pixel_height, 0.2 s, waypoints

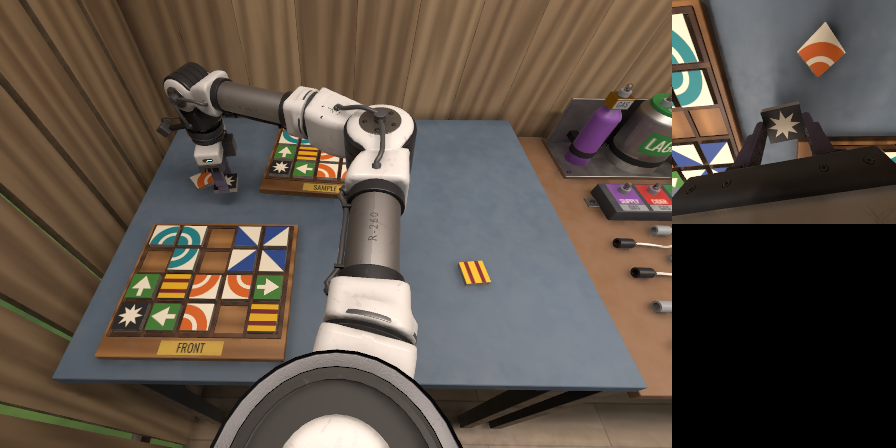R -253 524 539, 0 100 1, -13 -1 99, 49. Base. Head 0 52. Camera 594, 0 79 62, 100 0 0

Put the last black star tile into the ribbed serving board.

R215208075500497500490 B500500500
